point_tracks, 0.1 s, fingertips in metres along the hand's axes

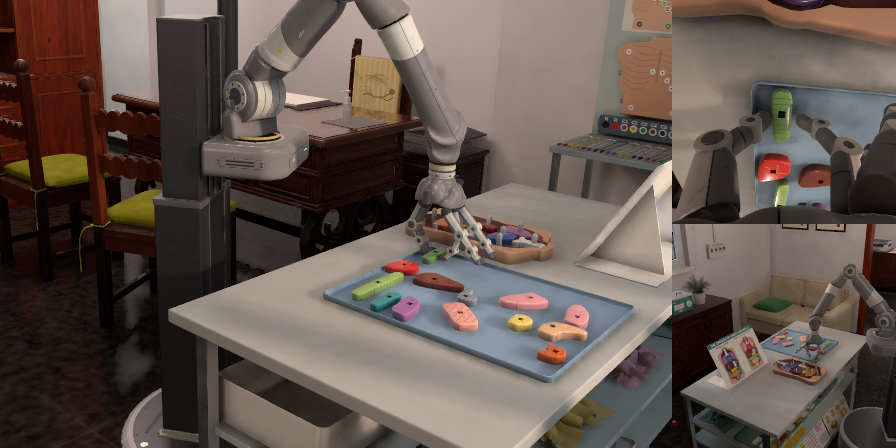R 232 57 1773, -4 95 31, 79 22 -58, 33, tips 0 -29 176, 30 125 156, 0 27 178, -30 125 157. Base. Camera 1450, 4 -95 -31
0: (438.7, 197.8, 1.737)
1: (424.9, 244.8, 1.789)
2: (444.4, 250.1, 1.758)
3 thumb: (0.000, -0.029, 0.176)
4 index: (0.030, 0.125, 0.156)
5 middle: (0.000, 0.027, 0.178)
6 ring: (-0.030, 0.125, 0.157)
base: (0.000, 0.000, 0.000)

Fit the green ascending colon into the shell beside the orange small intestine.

0: (438.2, 198.6, 1.738)
1: (424.6, 245.6, 1.790)
2: (443.9, 250.8, 1.760)
4 index: (0.030, 0.126, 0.156)
5 middle: (0.000, 0.026, 0.178)
6 ring: (-0.030, 0.124, 0.157)
